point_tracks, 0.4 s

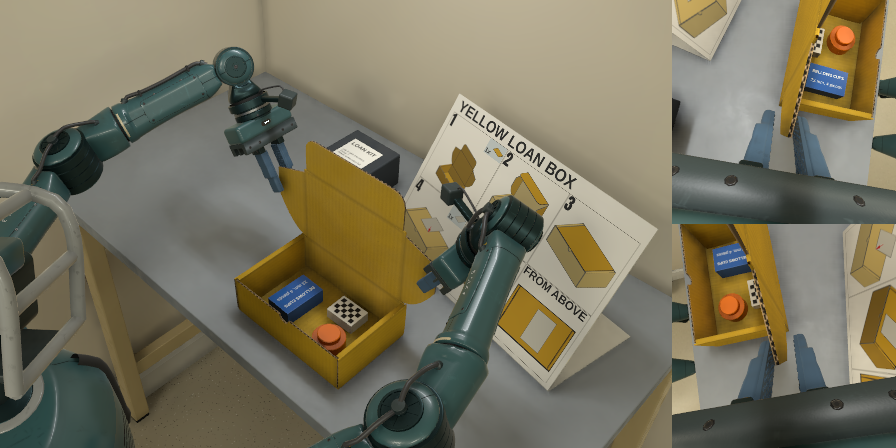R 144 81 1163, -38 38 84, 70 -48 53, 21. L -90 -73 1331, 37 88 29, -70 47 -53, 21. Base. Camera 1006, 0 -74 -67
0: (474.5, 249.4, 1.062)
1: (422.6, 285.0, 1.152)
2: (440.3, 270.7, 1.174)
10: (254.0, 115.3, 1.295)
11: (273.4, 185.5, 1.320)
12: (291.1, 174.8, 1.341)
base: (0.000, 0.000, 0.000)

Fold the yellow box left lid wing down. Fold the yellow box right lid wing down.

0: (474.7, 249.5, 1.061)
1: (424.1, 283.9, 1.153)
2: (439.2, 271.6, 1.172)
10: (253.8, 115.1, 1.295)
11: (274.6, 184.6, 1.322)
12: (289.8, 175.5, 1.340)
